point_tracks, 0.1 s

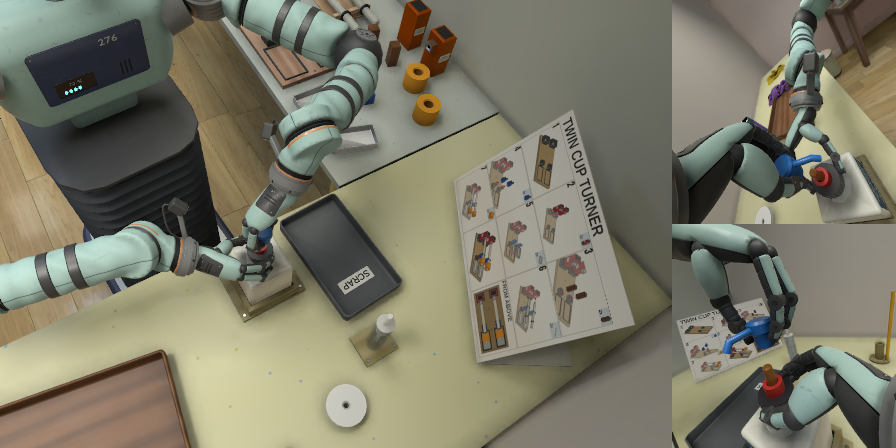R -138 48 896, 56 -27 79, 70 66 -28, 39, tips 13 14 105, 18 65 105, 4 66 105. L -121 17 828, -10 48 87, 58 -68 45, 18, tips 13 -22 104, 18 -53 106, 3 -53 105. Base. Camera 973, 10 -48 -87
0: (205.6, 273.1, 0.801)
1: (246.0, 238.7, 0.904)
2: (268.1, 261.2, 0.887)
3: (0.013, 0.014, 0.105)
4: (0.018, 0.065, 0.105)
5: (0.004, 0.066, 0.105)
10: (259.5, 194.6, 0.724)
11: (268.9, 225.4, 0.837)
12: (253.7, 241.6, 0.820)
13: (0.013, -0.022, 0.104)
14: (0.018, -0.053, 0.106)
15: (0.003, -0.053, 0.105)
base: (0.000, 0.000, 0.000)

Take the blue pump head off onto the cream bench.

0: (205.9, 273.3, 0.802)
1: (246.0, 238.5, 0.904)
2: (268.7, 261.6, 0.888)
3: (0.013, 0.013, 0.105)
4: (0.018, 0.066, 0.105)
5: (0.004, 0.068, 0.105)
10: (273.5, 215.6, 0.723)
11: (278.3, 247.0, 0.832)
12: (268.7, 256.5, 0.822)
13: (0.013, -0.027, 0.103)
14: (0.018, -0.050, 0.104)
15: (0.003, -0.052, 0.105)
